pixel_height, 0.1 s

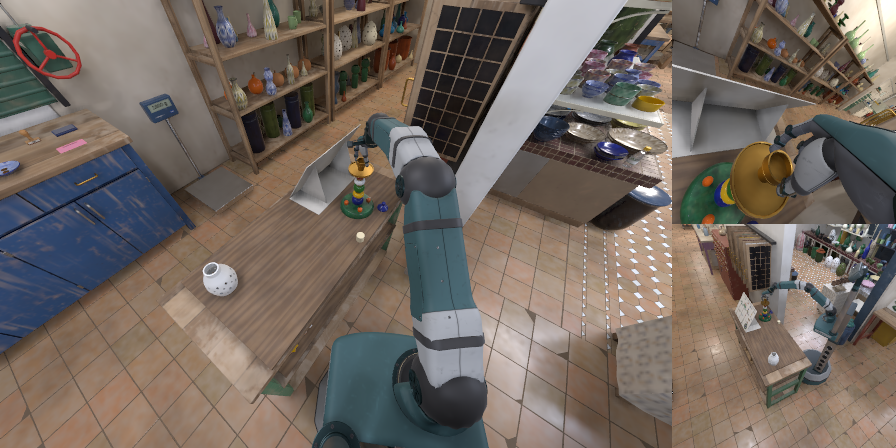R 105 557 767, 0 100 0, -9 0 100, 13, tips -3 27 124, 33 65 125, 6 44 70. Base. Head 7 52. Camera 847, 0 79 62, 100 0 0

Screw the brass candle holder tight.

R361160290500500500487t513507499i491493497m500500499 B500500500
